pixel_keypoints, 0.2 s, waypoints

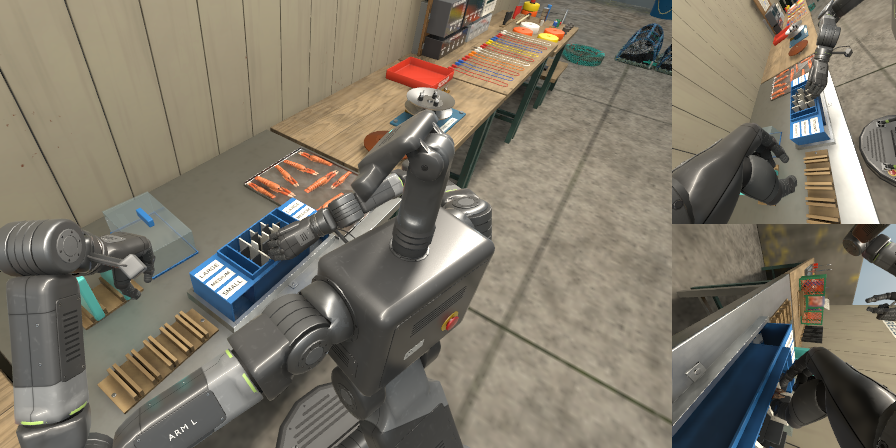R -154 68 1040, -64 17 75, -58 52 -62, 10, tips 15 29 125, 15 65 125, 6 44 74, -10 40 66, -22 39 60. L -339 105 692, -8 73 68, -20 66 -73, 10, tips 15 -29 124, 16 -65 126, 6 -43 74, -10 -40 66, -21 -40 59. Base. Camera 1753, 7 -73 -68

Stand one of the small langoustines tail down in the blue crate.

R467527500444533498438541502t500506500i500496500m500500500r500500500l500500500 L286515500300600497312576503t500500500i501500500m500500500r500499500l500500499
